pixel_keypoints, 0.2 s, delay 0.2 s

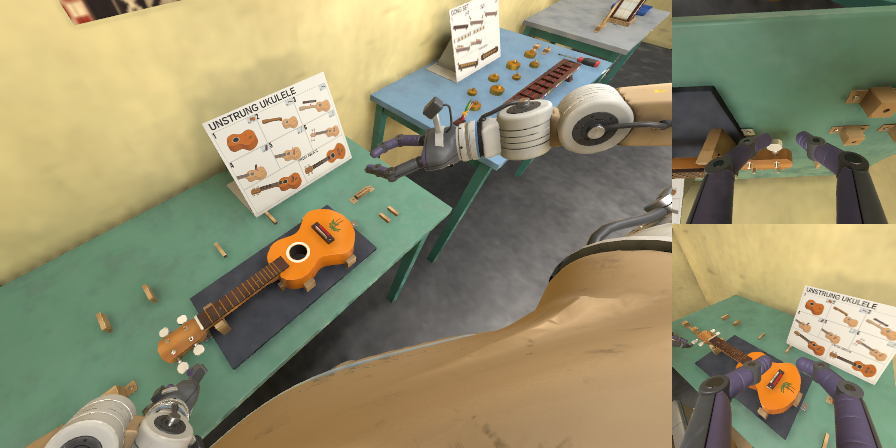R 75 -121 525, -84 6 53, 29 -77 56, 27, tips 0 -22 146, 0 21 146. L -314 318 555, -38 14 91, -74 54 -40, 27, tips 0 22 146, 0 -22 147. Base. Head -28 54. Camera 685, 0 -58 -81

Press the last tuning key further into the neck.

R603384500535417497541392503t500500500i500500500 L328772504326746501352716506t500499500i500500500 B500500500
